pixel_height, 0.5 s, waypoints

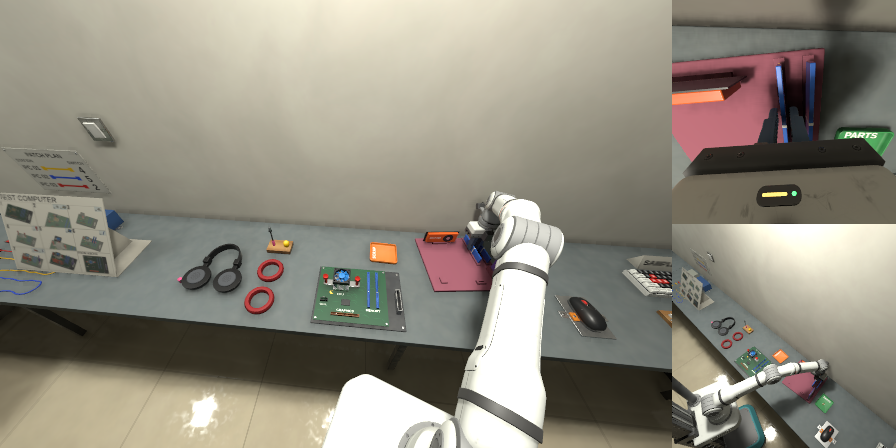R 563 693 610, 0 100 0, 100 0 2, 16. Head 24 43. Camera 735, 0 68 73, 100 0 0

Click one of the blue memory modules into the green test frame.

R472246039500500500484
